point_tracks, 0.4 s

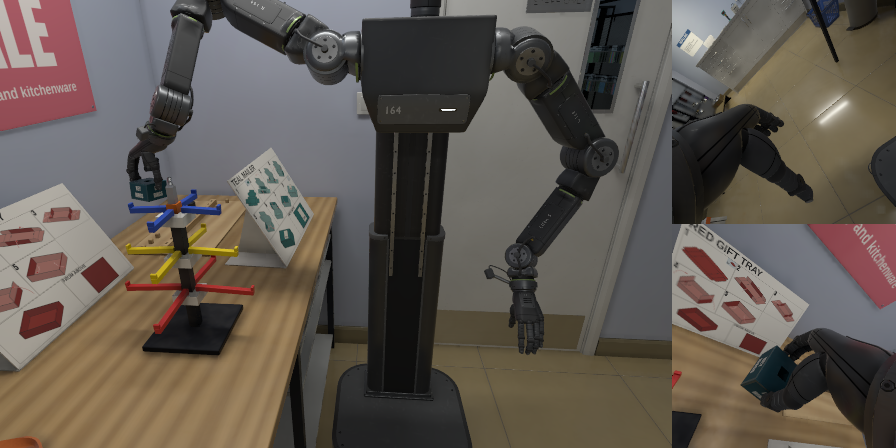R -438 -94 935, 1 93 37, -91 -14 39, 52, tips 14 6 105, 18 70 105, 4 70 106, -8 34 55, -18 33 50. L 461 286 1022, 2 92 40, 9 -40 91, 81, tips 13 10 103, 18 -89 104, 3 -90 105, -11 -90 102, -24 -88 86. Base. Camera 1386, -2 -92 -39
0: (136.6, 130.1, 0.891)
1: (158.2, 184.1, 0.921)
2: (135.6, 180.8, 0.949)
3: (0.014, 0.006, 0.105)
4: (0.018, 0.070, 0.105)
5: (0.004, 0.070, 0.106)
6: (-0.008, 0.034, 0.055)
7: (-0.018, 0.033, 0.050)
10: (524.3, 295.7, 0.975)
11: (510.3, 323.4, 1.068)
12: (523.0, 349.2, 0.976)
13: (0.013, 0.010, 0.103)
14: (0.018, -0.089, 0.104)
15: (0.003, -0.090, 0.105)
16: (-0.011, -0.090, 0.102)
17: (-0.024, -0.088, 0.086)
base: (0.000, 0.000, 0.000)

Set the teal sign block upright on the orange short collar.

0: (132.8, 96.8, 0.832)
1: (153.7, 155.3, 0.865)
2: (129.2, 154.8, 0.873)
3: (0.014, 0.016, 0.104)
4: (0.018, 0.065, 0.104)
5: (0.004, 0.066, 0.105)
6: (-0.008, 0.034, 0.056)
10: (524.6, 295.6, 0.975)
11: (510.5, 323.3, 1.068)
12: (523.2, 349.1, 0.976)
